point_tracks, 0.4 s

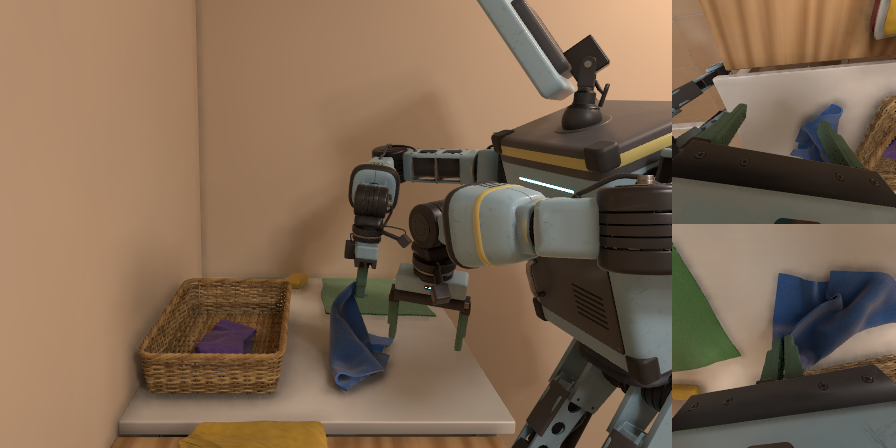R 54 152 1242, -11 97 23, 0 23 -97, 4. L 151 189 926, -3 91 41, -96 -14 23, 99. Base. Camera 1337, 3 -97 -22
0: (365.4, 239.2, 1.214)
1: (358.8, 288.3, 1.253)
2: (359.3, 292.1, 1.230)
10: (431.8, 272.4, 0.878)
11: (389.4, 328.3, 0.940)
12: (460.3, 341.6, 0.912)
base: (0.000, 0.000, 0.000)

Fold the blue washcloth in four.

0: (346.6, 246.5, 1.297)
1: (342.4, 291.5, 1.341)
2: (342.5, 294.9, 1.322)
10: (434.9, 256.5, 0.964)
11: (396.4, 310.7, 1.022)
12: (461.9, 321.3, 0.993)
